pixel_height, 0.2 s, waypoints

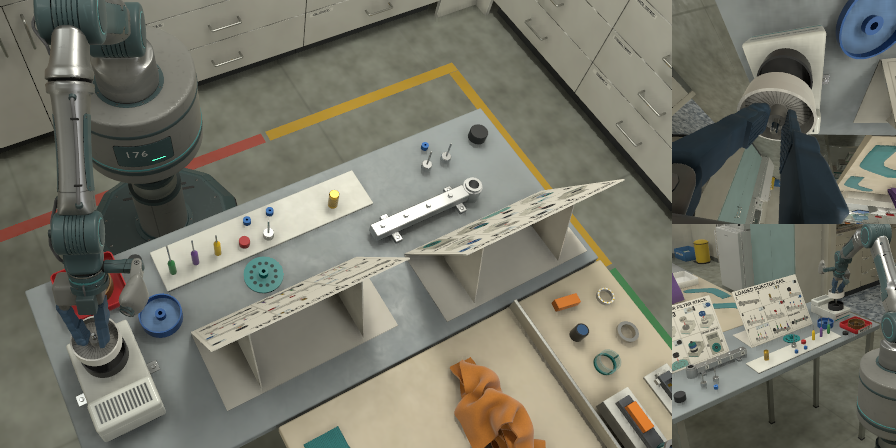R -337 1281 466, 3 91 -42, 100 0 7, 19. Base. Camera 1444, 8 86 50, 100 -9 0

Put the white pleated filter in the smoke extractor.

R102342133500500500481 B500500500
